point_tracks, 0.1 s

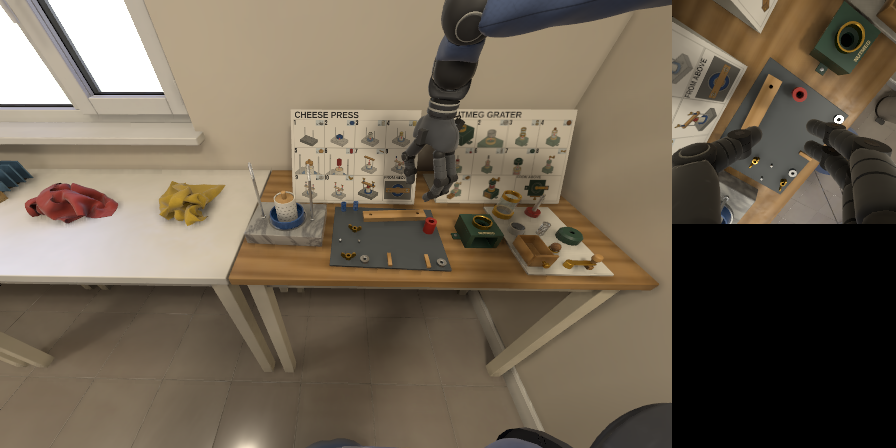R 223 -103 643, 0 74 67, 47 60 -65, 56, tips 0 -40 177, 15 38 179, -15 38 178. Base. Head -6 42. Camera 1349, 0 -74 -68
0: (432.8, 139.4, 0.562)
1: (410.7, 176.9, 0.668)
2: (430.9, 191.2, 0.618)
3: (0.000, -0.040, 0.177)
4: (0.015, 0.038, 0.179)
5: (-0.015, 0.038, 0.178)
base: (0.000, 0.000, 0.000)
head: (-0.106, 0.738)

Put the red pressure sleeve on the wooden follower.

0: (443.3, 152.6, 0.582)
1: (420.5, 187.1, 0.687)
2: (440.8, 201.6, 0.638)
4: (0.015, 0.038, 0.178)
5: (-0.015, 0.039, 0.178)
